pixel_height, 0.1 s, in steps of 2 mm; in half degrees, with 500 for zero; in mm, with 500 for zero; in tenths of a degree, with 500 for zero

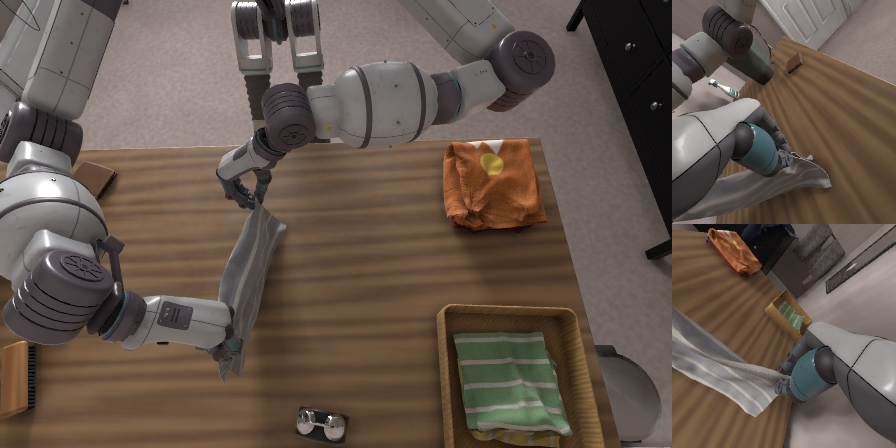R -229 631 69, 0 97 -24, 100 0 0, 0, tips 22 44 154, 30 60 154, 7 57 153. L -222 711 388, 1 97 -24, 100 -1 0, 0, tips 23 -50 153, 27 -69 153, 7 -61 155. Base. Camera 1641, -5 91 41, 100 6 0

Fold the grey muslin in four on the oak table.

R219347503506500500500t504540482i497476488m500491495 L252194471507499500500t503467484i501519491m500513492 B500500500
